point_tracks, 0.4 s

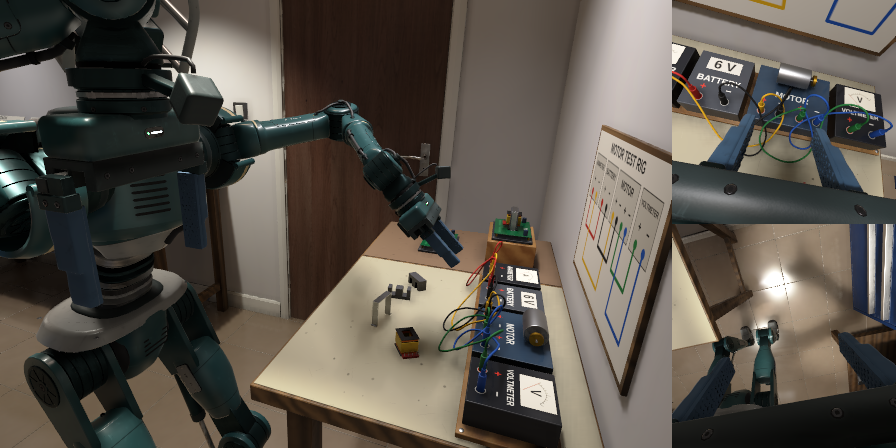R -160 29 354, -1 95 32, -36 30 -88, 110. L 226 56 797, 66 76 -1, -36 30 -89, 60. Base. Camera 500, 1 -95 -32
0: (126.2, 111.8, 0.315)
1: (197.4, 232.9, 0.412)
2: (78.7, 291.0, 0.297)
10: (411.7, 204.8, 0.798)
11: (450.5, 259.8, 0.762)
12: (454.9, 244.8, 0.833)
base: (0.000, 0.000, 0.000)

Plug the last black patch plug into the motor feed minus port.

done
